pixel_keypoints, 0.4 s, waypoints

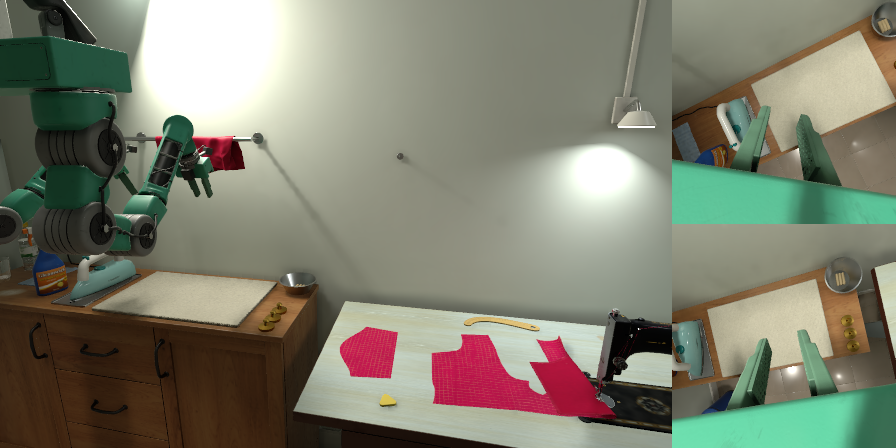R -441 -94 1330, 10 75 65, 97 6 -22, 35. L -715 -114 1403, 24 74 63, 61 39 -69, 35. Base. Camera 1448, -1 -97 -25

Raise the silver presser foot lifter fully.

R352441470354492455370493454 L265434486278487465282479474
